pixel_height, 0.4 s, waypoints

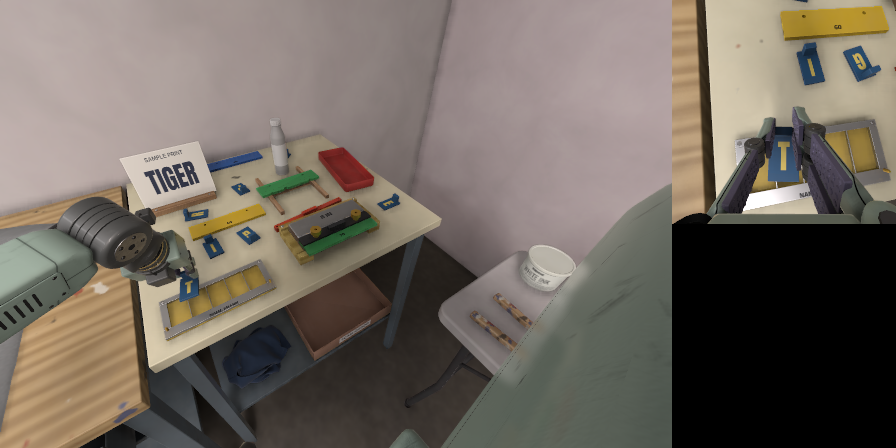R -316 445 365, -14 87 48, 91 -7 41, 19. Camera 516, 0 66 75, 100 0 0

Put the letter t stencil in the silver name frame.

R166287058505482499482
